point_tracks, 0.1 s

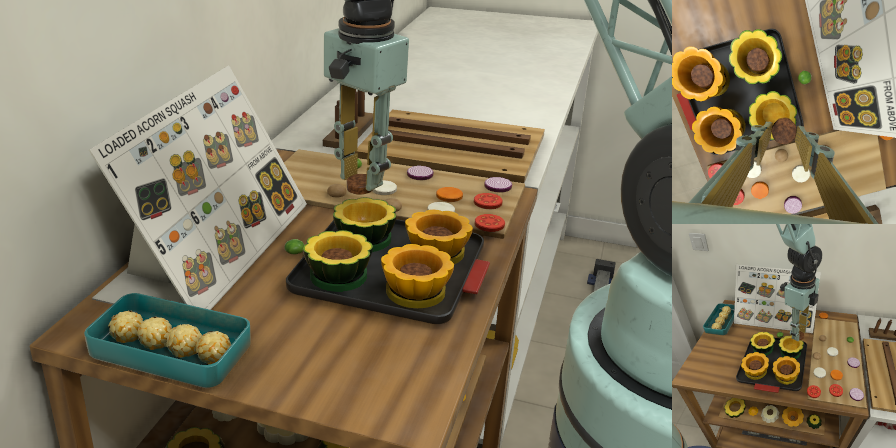R 45 -95 1405, -1 87 49, -71 -35 61, 48. Base. Camera 713, 0 -88 -48
0: (362.9, 104.0, 1.346)
1: (375.2, 174.8, 1.385)
2: (346.8, 162.8, 1.426)
base: (0.000, 0.000, 0.000)

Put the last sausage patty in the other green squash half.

0: (364.0, 121.5, 1.331)
1: (376.9, 192.6, 1.368)
2: (349.1, 181.2, 1.408)
